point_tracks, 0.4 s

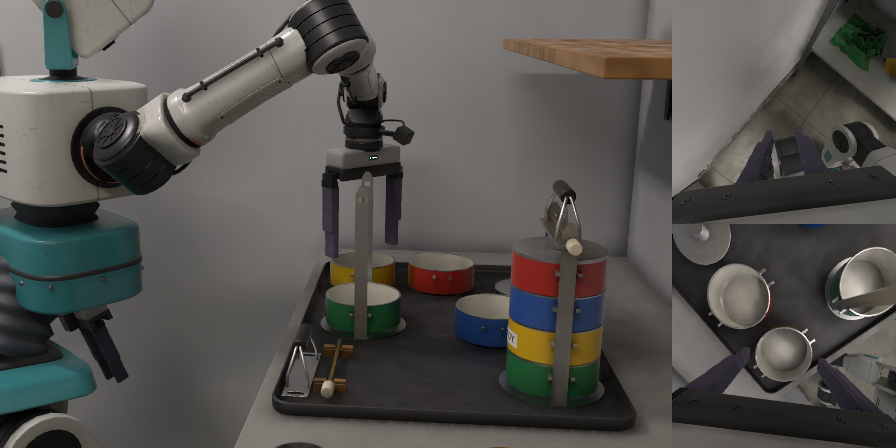R 45 33 1422, -1 97 24, -78 14 -62, 124. L -438 296 1643, 36 90 27, 64 -2 -77, 40. Base. Camera 1265, 0 -97 -24
0: (362.5, 173.5, 1.394)
1: (392.2, 235.9, 1.466)
2: (328.8, 249.2, 1.378)
10: (87.8, 319.9, 1.611)
11: (120.7, 373.9, 1.621)
12: (107.7, 370.5, 1.666)
base: (0.000, 0.000, 0.000)

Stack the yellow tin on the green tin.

0: (362.0, 193.0, 1.401)
1: (392.2, 253.8, 1.474)
2: (329.1, 268.8, 1.386)
10: (87.8, 319.9, 1.612)
11: (120.7, 373.9, 1.621)
12: (107.8, 370.5, 1.666)
